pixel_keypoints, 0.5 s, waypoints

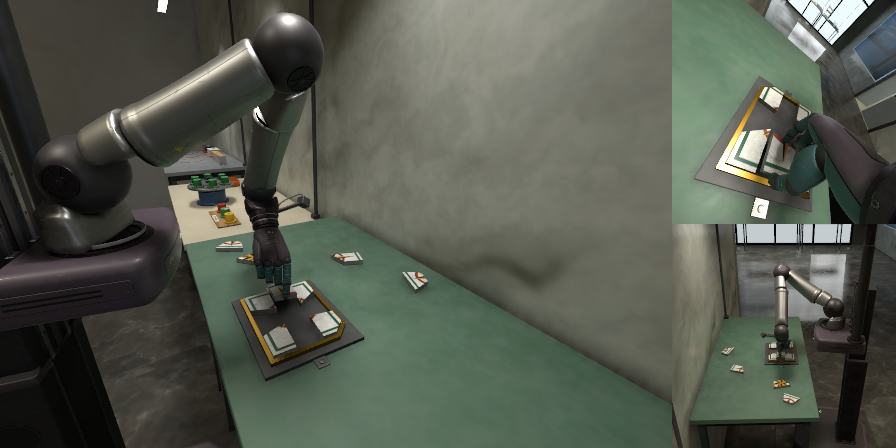R -124 143 700, 1 94 34, 38 31 -87, 33, tips 14 14 124, 15 79 125, 6 45 62, -10 43 56, -22 42 51. Base. Camera 425, 0 -94 -35

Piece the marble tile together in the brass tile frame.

R441526508444592498447605517t501522496i502477496m500499501r500500500l500500500 B500500500
